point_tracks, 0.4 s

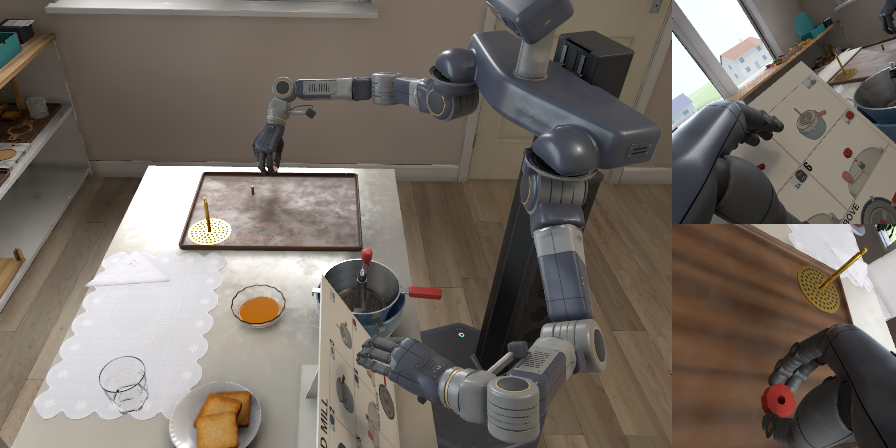R -191 -167 1745, -2 79 61, -45 54 -71, 24, tips 15 27 124, 25 64 126, 6 67 125, -10 40 61, -21 40 55. L 102 244 955, -30 44 85, 69 71 -12, 96, tips 15 12 123, 21 -106 124, 4 -106 125, -13 -107 122, -28 -104 102. Base. Camera 992, 2 -80 -61
0: (269.9, 132.7, 1.672)
1: (275.8, 164.4, 1.761)
2: (268.1, 171.3, 1.730)
3: (0.015, 0.027, 0.124)
4: (0.025, 0.064, 0.126)
5: (0.006, 0.067, 0.125)
6: (-0.010, 0.040, 0.061)
7: (-0.021, 0.040, 0.055)
10: (428.2, 352.7, 0.853)
11: (421.5, 396.5, 0.948)
12: (372.0, 344.7, 0.961)
13: (0.015, 0.012, 0.123)
14: (0.021, -0.106, 0.124)
15: (0.004, -0.106, 0.125)
16: (-0.013, -0.107, 0.122)
17: (-0.028, -0.104, 0.102)
base: (0.000, 0.000, 0.000)

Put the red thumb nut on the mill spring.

0: (274.0, 118.2, 1.593)
1: (277.5, 153.1, 1.678)
2: (274.7, 158.2, 1.655)
3: (0.018, 0.044, 0.120)
4: (0.022, 0.055, 0.123)
5: (0.006, 0.059, 0.123)
6: (-0.010, 0.040, 0.058)
7: (-0.021, 0.041, 0.052)
10: (428.3, 352.9, 0.852)
11: (421.5, 396.6, 0.947)
12: (372.0, 344.8, 0.961)
